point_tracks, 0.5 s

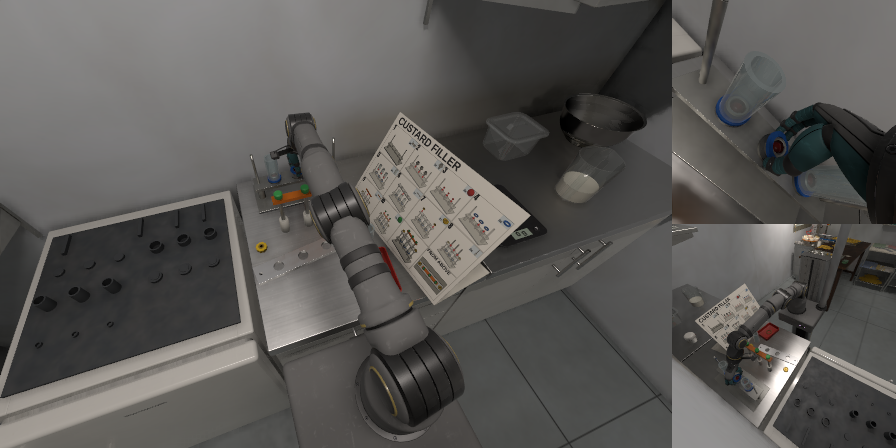R -124 -171 903, 5 69 72, -34 -66 67, 35, tips 13 14 105, 21 62 106, 6 63 105. Base. Head -19 52. Camera 691, 0 -62 -78
0: (289.0, 133.2, 0.817)
1: (297.6, 173.2, 0.885)
2: (293.2, 163.7, 0.922)
3: (0.013, 0.014, 0.105)
4: (0.021, 0.062, 0.106)
5: (0.006, 0.063, 0.105)
base: (0.000, 0.000, 0.000)
head: (-0.338, 0.899)

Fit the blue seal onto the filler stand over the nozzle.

0: (289.4, 135.1, 0.823)
1: (298.3, 175.5, 0.888)
2: (293.3, 164.9, 0.930)
3: (0.013, 0.010, 0.105)
4: (0.021, 0.066, 0.105)
5: (0.006, 0.067, 0.105)
